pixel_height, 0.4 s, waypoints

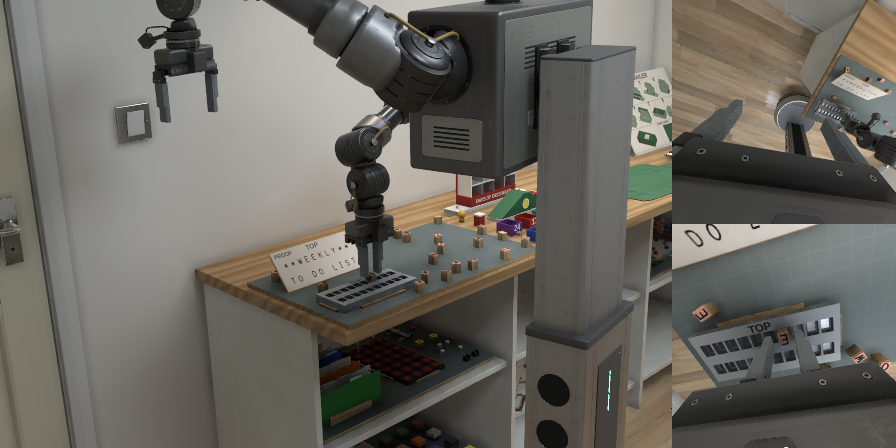R 50 692 1877, 0 100 0, 76 0 65, 30. L -294 277 1674, 0 100 0, 63 0 78, 110. Base. Camera 750, -1 30 96, 100 4 0

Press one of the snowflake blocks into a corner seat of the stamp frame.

R377249071500549500500 L188110472 B500500500
